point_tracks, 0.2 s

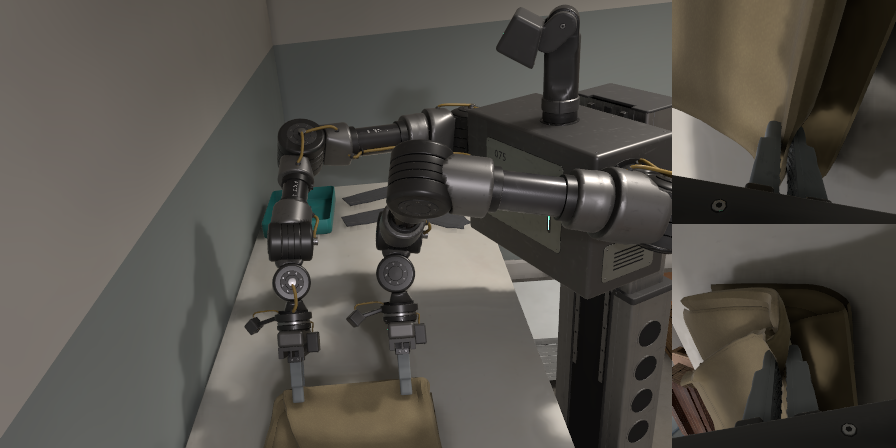R -69 317 1195, 8 99 -10, 9 9 99, 6. L 128 299 1180, 8 99 -10, 9 9 99, 7. Base. Camera 867, -11 -89 -43
0: (293.4, 328.8, 1.207)
1: (297.0, 395.3, 1.182)
2: (299.1, 392.9, 1.208)
10: (399.2, 320.2, 1.191)
11: (404.7, 385.0, 1.193)
12: (405.0, 387.5, 1.166)
base: (0.000, 0.000, 0.000)

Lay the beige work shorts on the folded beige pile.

0: (293.7, 329.6, 1.213)
1: (297.7, 395.5, 1.192)
2: (299.8, 392.8, 1.217)
10: (398.9, 321.4, 1.198)
11: (404.4, 385.5, 1.201)
12: (404.7, 388.1, 1.176)
